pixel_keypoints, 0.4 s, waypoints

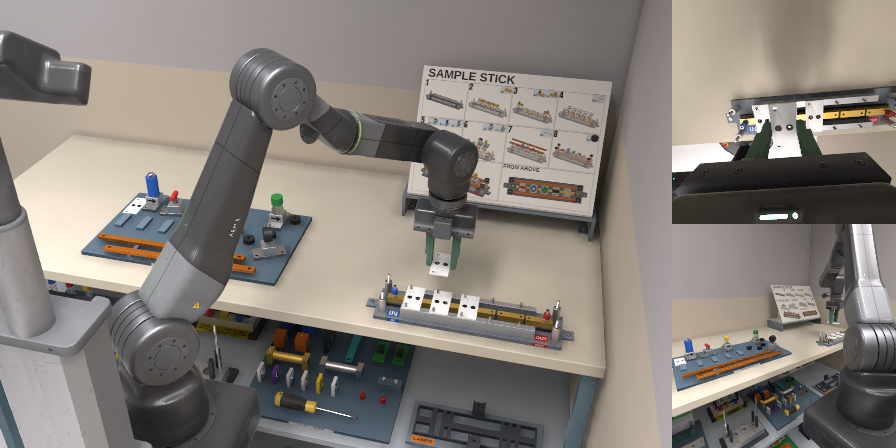R 204 70 1397, 0 84 54, 96 14 -23, 35. Base. Camera 933, -1 -84 -54

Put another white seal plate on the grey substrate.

R662514484643590484666595486 B500500500
